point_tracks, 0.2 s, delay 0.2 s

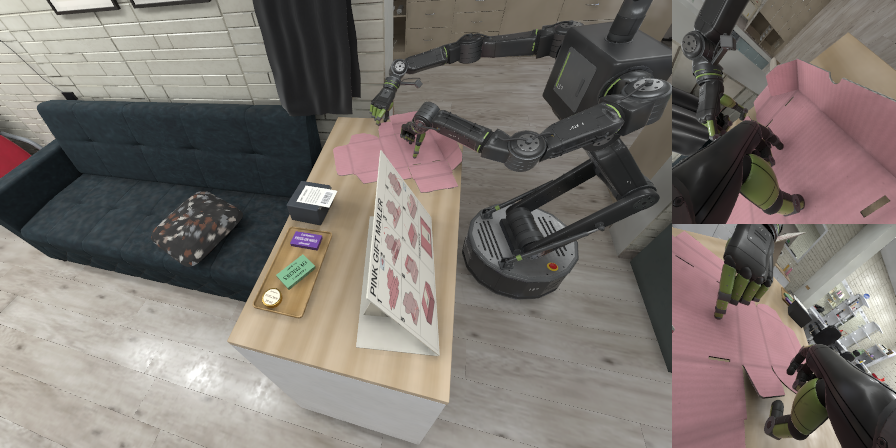R 189 -416 1291, -13 77 63, -47 51 -72, 26, tips 20 19 106, 16 76 108, 6 44 74, -10 40 66, -21 39 60. L 297 -294 1184, -1 65 76, 2 76 -65, 49, tips 14 -1 124, 13 -87 125, 6 -44 73, -9 -41 65, -21 -40 59. Base. Camera 761, -13 -64 -75
0: (386.9, 94.2, 1.215)
1: (382.0, 122.1, 1.307)
2: (378.0, 125.2, 1.274)
3: (0.020, 0.019, 0.106)
4: (0.016, 0.076, 0.108)
5: (0.006, 0.044, 0.074)
6: (-0.010, 0.040, 0.066)
7: (-0.021, 0.039, 0.060)
10: (419.1, 118.2, 1.093)
11: (413.9, 152.0, 1.162)
12: (410.6, 141.2, 1.206)
13: (0.014, -0.001, 0.124)
14: (0.013, -0.087, 0.125)
15: (0.006, -0.044, 0.073)
16: (-0.009, -0.041, 0.065)
17: (-0.021, -0.040, 0.059)
base: (0.000, 0.000, 0.000)

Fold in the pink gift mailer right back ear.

0: (388.0, 99.5, 1.196)
1: (383.5, 127.1, 1.290)
2: (379.2, 130.7, 1.257)
3: (0.016, 0.017, 0.107)
4: (0.016, 0.076, 0.107)
5: (0.007, 0.044, 0.075)
10: (418.5, 123.1, 1.108)
11: (414.1, 156.5, 1.175)
12: (410.9, 146.2, 1.220)
13: (0.015, -0.003, 0.124)
14: (0.015, -0.090, 0.125)
